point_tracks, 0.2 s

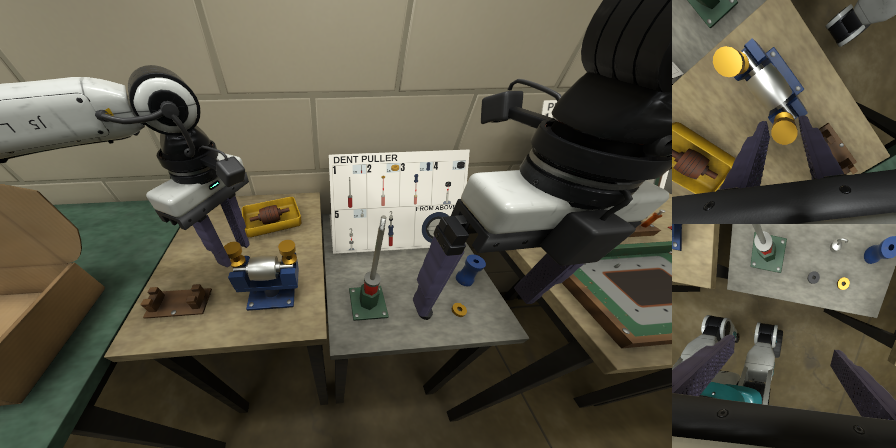R 173 89 287, 0 73 68, 99 -8 9, 128. L -195 49 440, 0 73 68, -41 62 -67, 40. Base. Camera 475, 0 -73 -68
0: (531.3, 224.9, 0.205)
1: (417.7, 301.9, 0.281)
2: (530.5, 289.1, 0.294)
10: (208.7, 197.8, 0.358)
11: (220.3, 260.4, 0.420)
12: (242.7, 238.3, 0.460)
base: (0.000, 0.000, 0.000)

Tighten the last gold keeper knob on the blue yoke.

0: (531.3, 225.3, 0.205)
1: (417.7, 302.3, 0.281)
2: (530.5, 289.4, 0.294)
10: (208.7, 197.7, 0.359)
11: (227.9, 261.5, 0.418)
12: (235.7, 237.3, 0.462)
